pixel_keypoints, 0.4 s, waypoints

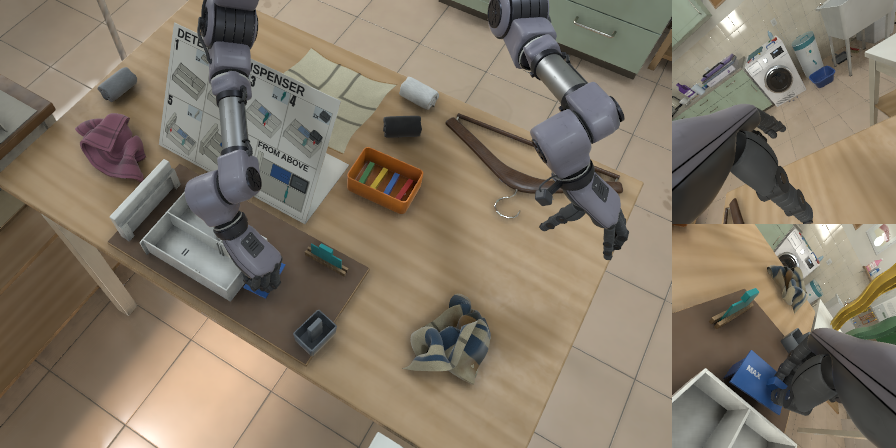R -149 112 1219, -12 67 73, 87 42 -25, 9, tips 15 32 125, 21 55 126, 5 56 125, -11 40 66, -27 38 60. L 432 25 1091, -3 55 84, -91 -36 20, 96, tips 15 12 123, 26 -105 124, 5 -106 125, -16 -106 122, -40 -102 103. Base. Camera 1179, 0 -50 -86

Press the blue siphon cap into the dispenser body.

R427520494420575494428582496t502521494i499492496m500491496r500500495l500500496 L765461500 B500500500
